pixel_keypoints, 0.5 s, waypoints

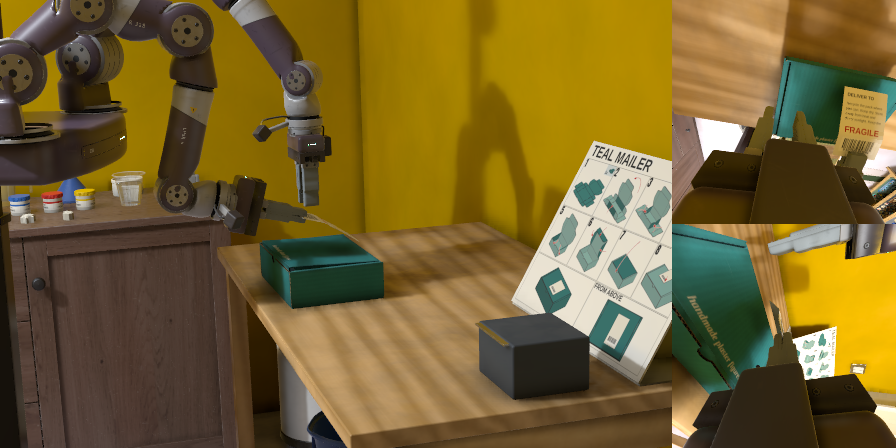R -67 -16 1977, 94 17 31, 22 -97 -14, 0. L -52 -49 2111, 5 98 21, 27 19 -94, 30. Base. Camera 1322, -4 -98 -21

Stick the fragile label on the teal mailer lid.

R395497504 L492384466 B500500500
